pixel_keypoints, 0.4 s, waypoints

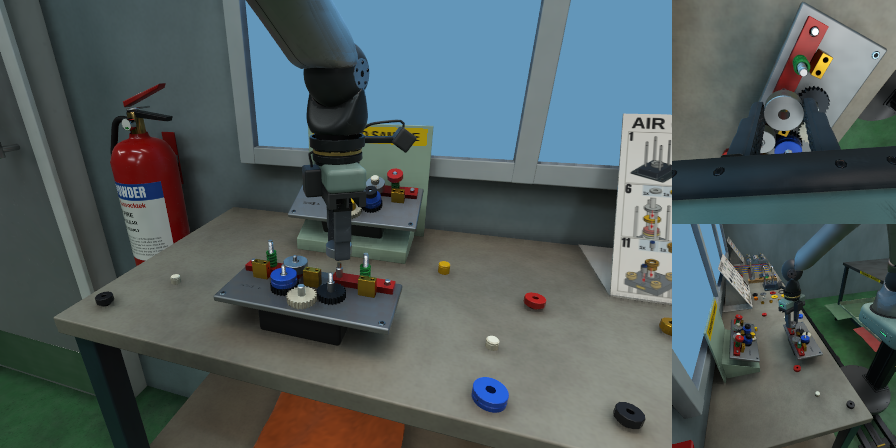R 4 28 526, 1 92 39, 21 38 -90, 36. Base. Camera 345, -1 -92 -39

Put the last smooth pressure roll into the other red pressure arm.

R501435523499543516506568526 B500500500
